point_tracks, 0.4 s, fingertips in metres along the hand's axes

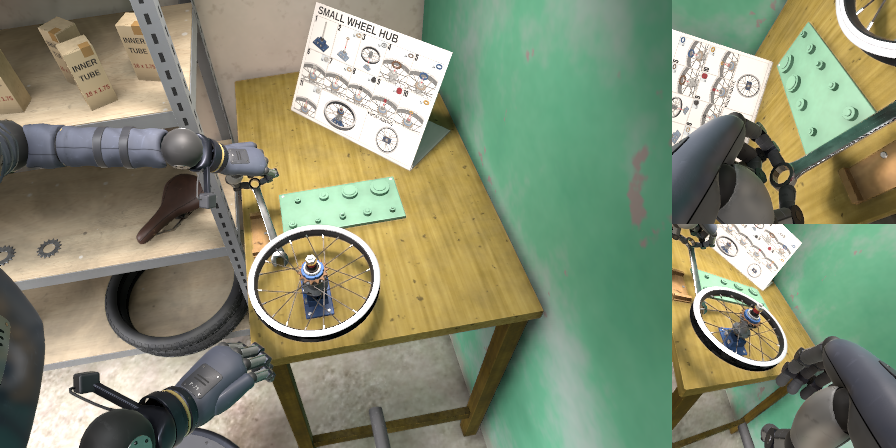R -141 225 739, 21 44 87, 54 -80 27, 40, tips 15 20 124, 21 75 125, 4 74 126, -12 75 122, -27 77 109. L -175 -85 1123, -1 33 94, -96 27 -11, 8, tips 18 -30 106, 18 -63 108, 7 -45 62, -10 -43 56, -22 -42 51. Base. Camera 897, -6 -63 -77
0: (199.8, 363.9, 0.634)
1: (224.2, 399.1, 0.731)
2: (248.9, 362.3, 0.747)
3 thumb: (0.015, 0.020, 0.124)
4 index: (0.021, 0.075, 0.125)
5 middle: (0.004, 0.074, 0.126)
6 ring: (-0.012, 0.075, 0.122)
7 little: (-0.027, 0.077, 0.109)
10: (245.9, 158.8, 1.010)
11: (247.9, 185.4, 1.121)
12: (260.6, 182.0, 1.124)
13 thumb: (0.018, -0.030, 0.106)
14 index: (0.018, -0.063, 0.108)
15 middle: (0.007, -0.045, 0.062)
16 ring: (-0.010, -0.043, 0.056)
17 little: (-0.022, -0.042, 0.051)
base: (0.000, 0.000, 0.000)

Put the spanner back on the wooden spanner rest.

0: (199.8, 363.9, 0.634)
1: (224.1, 399.3, 0.731)
2: (249.0, 362.2, 0.747)
3 thumb: (0.015, 0.019, 0.124)
5 middle: (0.004, 0.074, 0.125)
6 ring: (-0.012, 0.074, 0.121)
10: (240.3, 159.3, 1.009)
11: (247.0, 185.0, 1.122)
12: (256.1, 183.3, 1.123)
13 thumb: (0.018, -0.041, 0.101)
14 index: (0.020, -0.051, 0.102)
17 little: (-0.021, -0.042, 0.051)
